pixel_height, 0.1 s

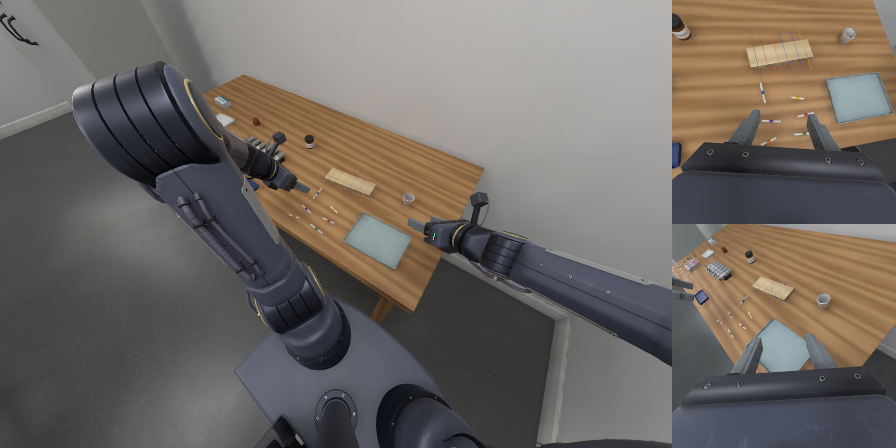R 235 497 341, -31 60 74, 95 21 23, 63. L -119 522 508, 49 79 37, 66 -6 -75, 68. Camera 699, 0 83 56, 100 0 0

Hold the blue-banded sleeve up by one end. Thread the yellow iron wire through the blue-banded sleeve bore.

R411213194497505496489 L300183159496495505490
